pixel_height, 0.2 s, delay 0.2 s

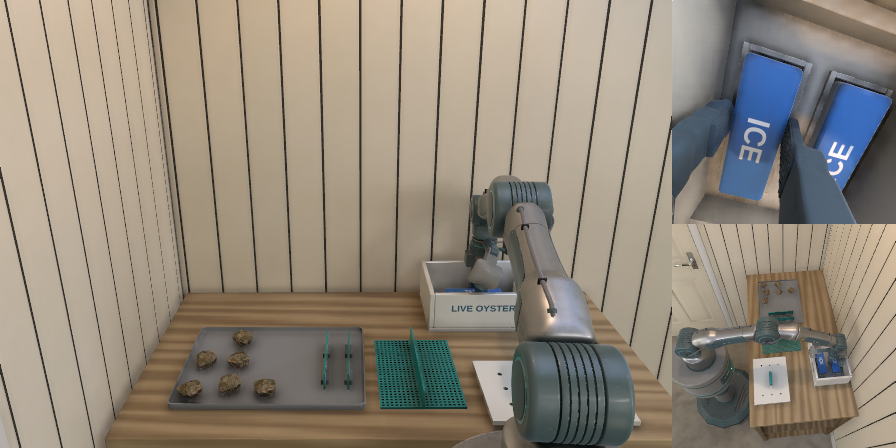R 367 724 1364, 0 100 1, -2 1 -100, 52. Base. Camera 755, -1 35 94, 100 2 0

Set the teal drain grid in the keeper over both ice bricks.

R480287062 B500500500
